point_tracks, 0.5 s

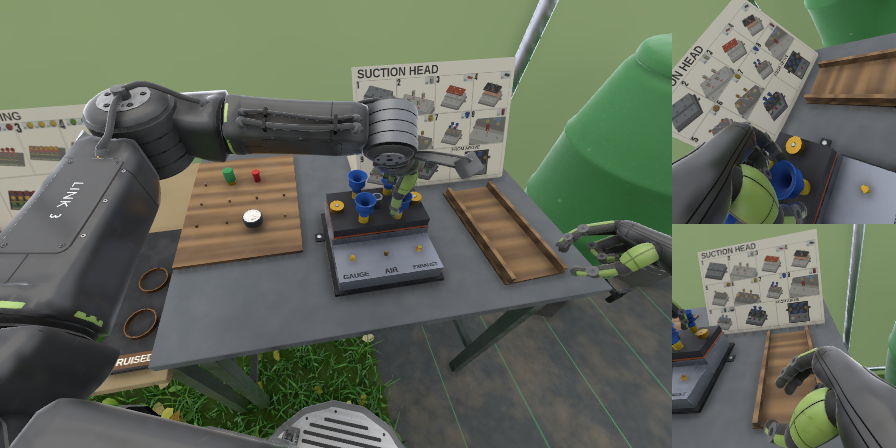R 420 59 487, -71 39 58, 10 -76 64, 37, tips 15 21 124, 23 73 125, 7 73 125, -10 40 66, -21 39 59. L 129 -49 545, -1 66 75, -48 66 -58, 33, tips 15 -14 124, 15 -79 125, 7 -44 68, -10 -41 61, -22 -40 55. Base. Head 10 49. Camera 512, 0 -66 -75
0: (668.1, 230.8, 0.417)
1: (579.6, 270.4, 0.469)
2: (565.2, 243.4, 0.505)
3: (0.015, 0.021, 0.124)
4: (0.023, 0.073, 0.125)
5: (0.007, 0.073, 0.125)
6: (-0.010, 0.040, 0.066)
7: (-0.021, 0.039, 0.059)
10: (413.4, 145.8, 0.455)
11: (395.5, 206.8, 0.530)
12: (404.5, 190.6, 0.561)
13: (0.015, -0.014, 0.124)
14: (0.015, -0.079, 0.125)
15: (0.007, -0.044, 0.068)
16: (-0.010, -0.041, 0.061)
17: (-0.022, -0.040, 0.055)
base: (0.000, 0.000, 0.000)
head: (0.180, 0.853)

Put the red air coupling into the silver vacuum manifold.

0: (668.0, 230.9, 0.418)
1: (579.6, 270.5, 0.469)
2: (565.1, 243.4, 0.506)
7: (-0.022, 0.039, 0.059)
10: (400.9, 117.1, 0.434)
11: (384.2, 182.2, 0.514)
12: (391.6, 171.0, 0.536)
13: (0.015, -0.027, 0.123)
14: (0.016, -0.067, 0.124)
15: (0.006, -0.043, 0.072)
16: (-0.010, -0.041, 0.066)
17: (-0.021, -0.040, 0.059)
